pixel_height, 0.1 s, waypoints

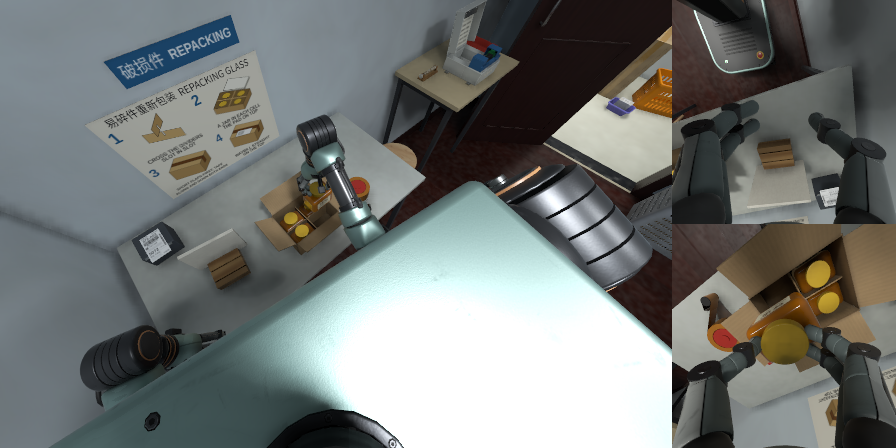R -57 593 416, -6 99 9, -97 -4 -24, 43, tips 0 -30 145, 12 29 146, -12 30 146. L -324 634 -33, 0 100 -1, -94 0 -35, 55, tips 0 36 145, 12 -35 146, -12 -35 147. Base. Camera 861, 0 90 44, 100 0 0

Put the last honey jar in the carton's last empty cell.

R317187269501499500486t500524492i500482495m500482495 L204347228500500501501t500499500i500500500m500500500 B495505489
